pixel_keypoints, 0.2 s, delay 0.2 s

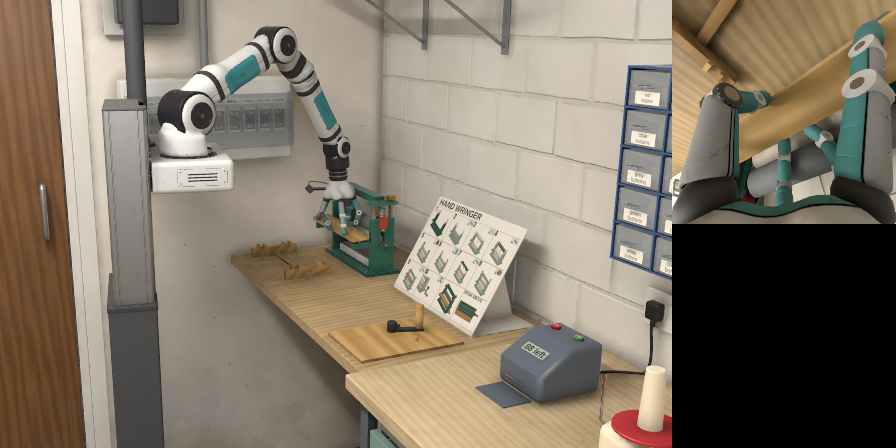R 15 2 2527, 5 96 28, 92 -16 37, 55, tips 0 -37 146, 102 -34 138, 20 28 146, -20 28 145, -103 -35 137. Base. Camera 1598, 1 -97 -25

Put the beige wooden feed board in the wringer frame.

R502448501495505502512500500t500524489i497502503m501481494r497479494l504503503 B500500500
